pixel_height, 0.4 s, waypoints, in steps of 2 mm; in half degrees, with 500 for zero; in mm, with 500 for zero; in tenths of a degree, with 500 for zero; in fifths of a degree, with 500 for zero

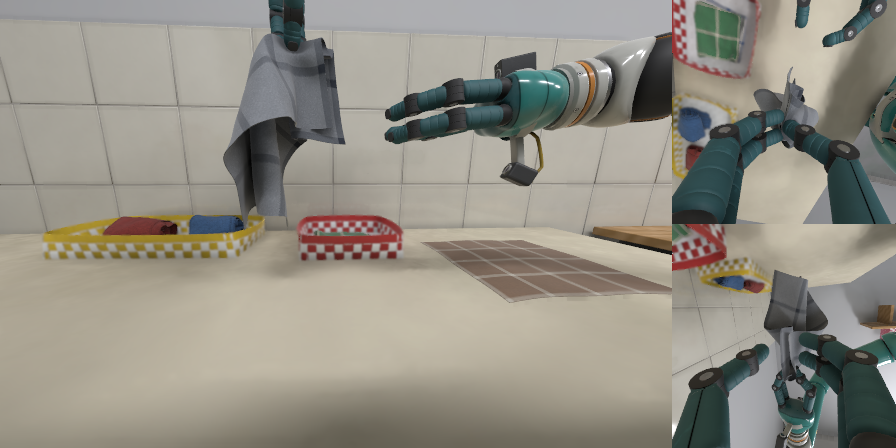R 74 -53 274, -98 16 16, -16 -3 -99, 31, tips 0 -25 145, 12 24 146, -12 24 146. L -49 -147 283, 0 100 0, 28 0 -96, 0, tips 0 7 144, 12 -8 146, -12 -7 145. Base. Head -3 12. Camera 936, 0 21 98, 100 0 0

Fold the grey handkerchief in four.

R388122497504502507494t500501500i500499500m500498500 L293035542500513500501t500491496i500508497m500508497 B500500500
